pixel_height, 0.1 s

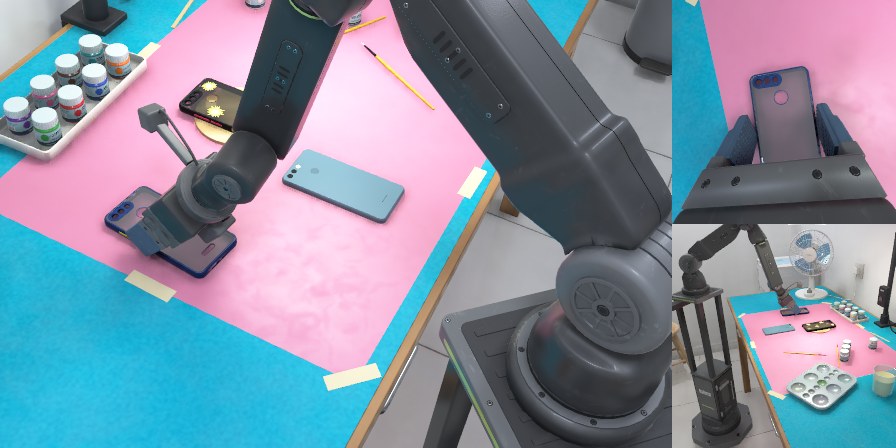R -152 744 678, -52 79 33, 54 0 84, 73. Camera 768, 5 74 67, 100 -7 0

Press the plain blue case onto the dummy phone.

R165214030500500500486
